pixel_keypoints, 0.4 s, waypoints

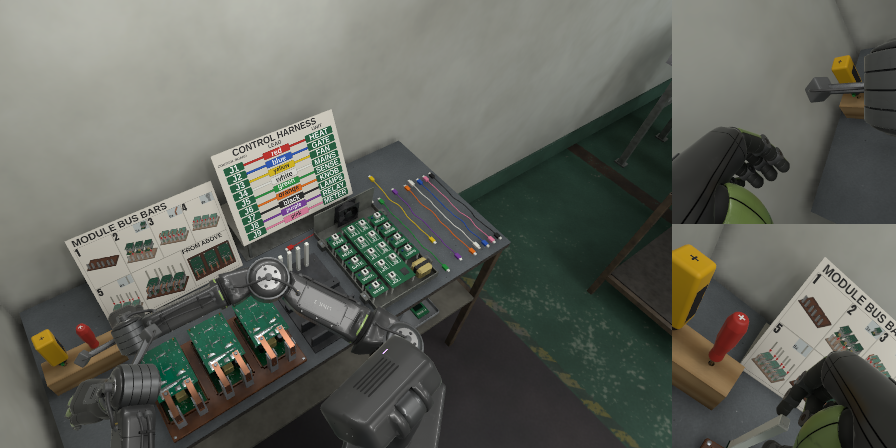R -501 278 1194, -8 60 80, -57 -69 46, 12, tips 15 28 125, 15 66 125, 6 43 73, -9 40 64, -21 39 58. L -423 348 926, -5 63 78, 99 13 -5, 65, tips 15 -6 124, 21 -87 125, 4 -87 125, -13 -87 122, -28 -90 109. Base. Camera 1339, 5 -63 -78

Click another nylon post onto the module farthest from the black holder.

R280633494297676493291657496t500499500i500499500m500500501r499500503l500500502 L255738500299778500254768500t500500500m500500500r500500500l501500500 B500500500
